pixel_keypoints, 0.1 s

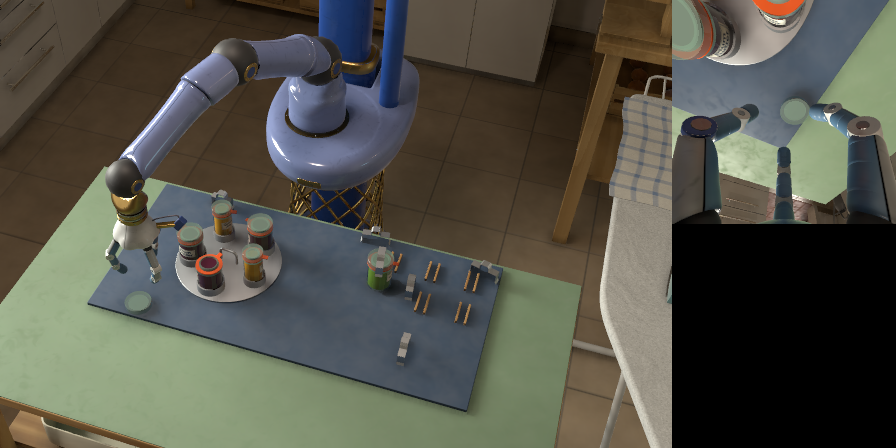R -406 87 1895, -2 69 72, -35 67 -65, 66, tips 0 -41 146, 35 20 147, -35 20 146. Base. Camera 1537, 3 -70 -72

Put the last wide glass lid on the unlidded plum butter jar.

R293531507310565507291612504t500501500i500500500m499500500 B500500500
